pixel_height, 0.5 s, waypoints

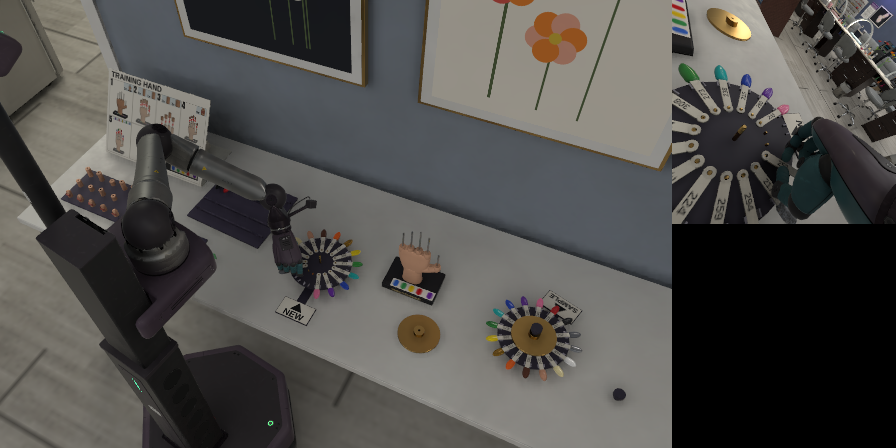R -177 1456 1015, 1 100 0, 30 0 -95, 1, tips 18 34 106, 19 56 108, 6 45 63, -10 43 56, -22 42 51. Base. Camera 1501, -3 78 63, 100 4 0

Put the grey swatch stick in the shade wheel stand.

R296270037500500497499t501504498i501496498m500500500r500500500l500500501
